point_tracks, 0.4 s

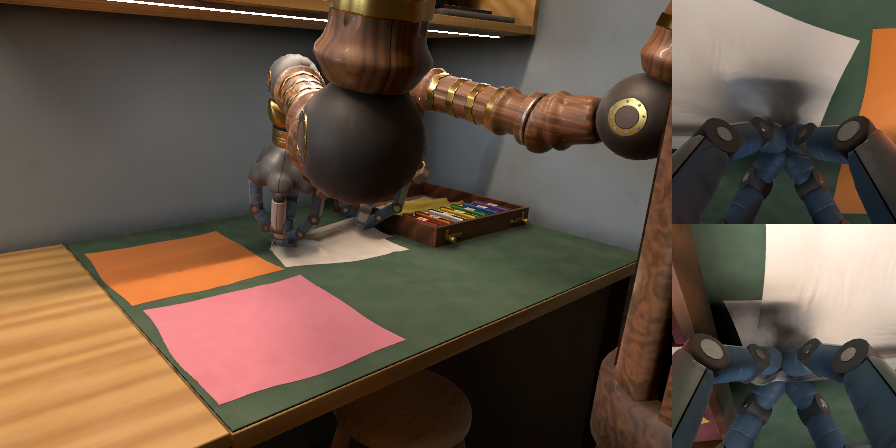R 51 -10 1088, -26 88 39, -96 -29 1, 9, tips 0 -16 176, 12 -1 175, -1 13 175, -11 1 174. L -94 19 979, -10 85 51, -16 50 -85, 3, tips 0 13 177, 10 2 176, 0 -10 175, -12 -2 177. Base. Camera 324, 3 -96 -28
0: (377.5, 163.2, 1.041)
1: (367.0, 220.3, 1.087)
2: (353.2, 216.1, 1.088)
3: (0.000, -0.016, 0.176)
4: (0.012, -0.001, 0.175)
5: (-0.001, 0.013, 0.175)
6: (-0.011, 0.001, 0.174)
10: (287.0, 174.3, 0.917)
11: (281.8, 236.8, 0.969)
12: (284.8, 230.3, 0.989)
13: (0.000, 0.013, 0.177)
14: (0.010, 0.002, 0.176)
15: (0.000, -0.010, 0.175)
16: (-0.012, -0.002, 0.177)
base: (0.000, 0.000, 0.000)

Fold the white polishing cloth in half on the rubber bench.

0: (377.4, 163.1, 1.041)
1: (364.7, 219.5, 1.087)
2: (355.3, 216.7, 1.087)
3: (0.000, -0.012, 0.174)
4: (0.007, 0.000, 0.172)
5: (0.000, 0.006, 0.171)
6: (-0.008, 0.000, 0.172)
10: (286.8, 173.6, 0.917)
11: (280.7, 237.9, 0.964)
12: (285.4, 227.8, 0.995)
13: (0.000, 0.018, 0.179)
14: (0.018, 0.000, 0.179)
15: (0.000, -0.018, 0.179)
16: (-0.018, 0.000, 0.179)
